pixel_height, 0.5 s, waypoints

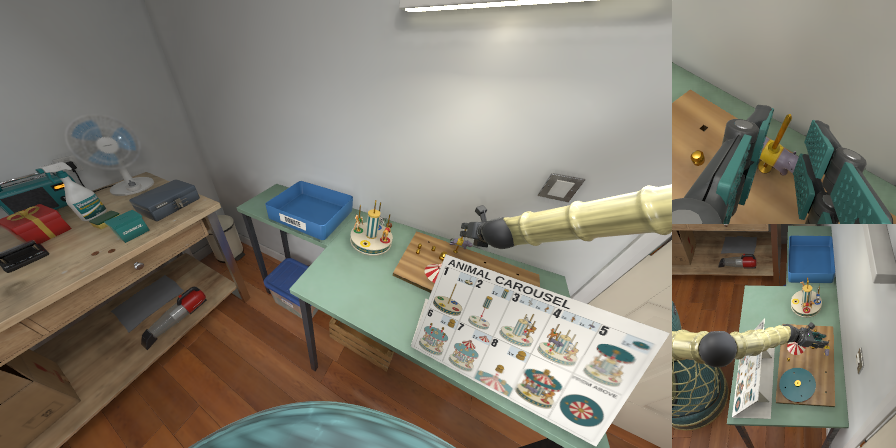R 505 543 646, 21 61 76, 97 -1 -26, 30. Camera 710, 0 62 78, 100 0 0

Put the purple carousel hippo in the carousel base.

R464229140500500500500
